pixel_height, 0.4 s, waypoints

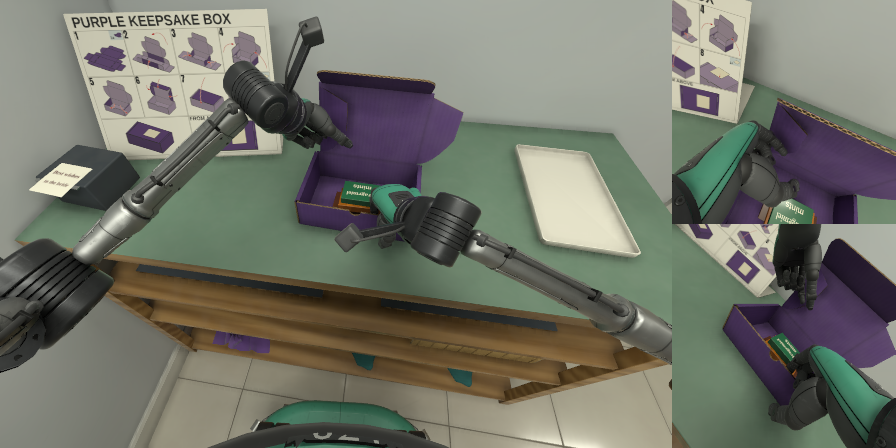R 77 425 318, -3 98 17, -17 -17 97, 25, tips 15 19 125, 16 75 125, 6 43 74, -10 40 66, -22 39 60. L 6 334 467, 71 69 13, 41 -25 -88, 24, tips 15 -19 124, 15 -72 126, 6 -44 74, -10 -40 66, -22 -39 60. Base. Head 3 47. Camera 471, 0 79 61, 100 0 0

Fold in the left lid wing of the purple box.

R377232032497499500501t500500499i500500500m500502507r500500500l500500499 L333153136500500500502t500500500i500496500m500500500r500500499l500501499 B500500500 E501500
